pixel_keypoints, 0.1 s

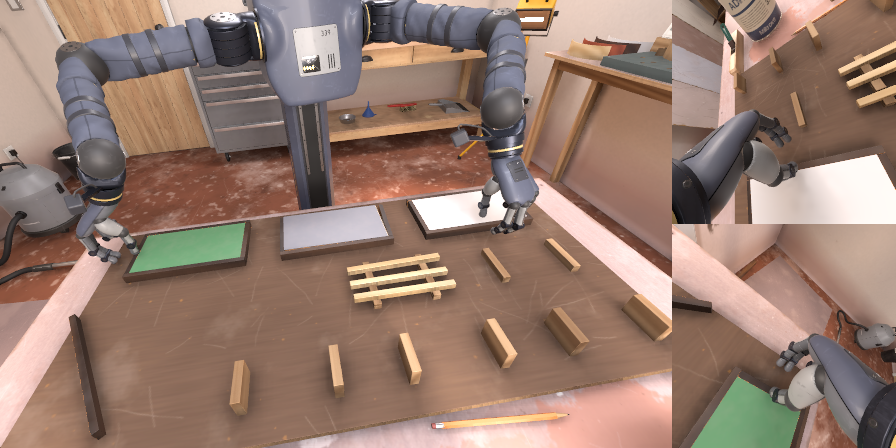R -472 64 676, 27 73 63, -95 30 7, 33, tips 15 22 125, 24 70 125, 6 70 125, -10 40 66, -21 39 60. L 329 -9 646, -2 65 76, -39 -71 59, 31, tips 15 -24 124, 24 -70 126, 6 -70 125, -10 -40 66, -22 -39 60. Base. Camera 482, -6 -78 -63

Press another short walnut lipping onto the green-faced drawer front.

R243479498296536499278545498t500504499i500500500r500500500l499500500 L680428500646482497661503503t500499500i500500500m499500500r500500500l500500499 B500500500
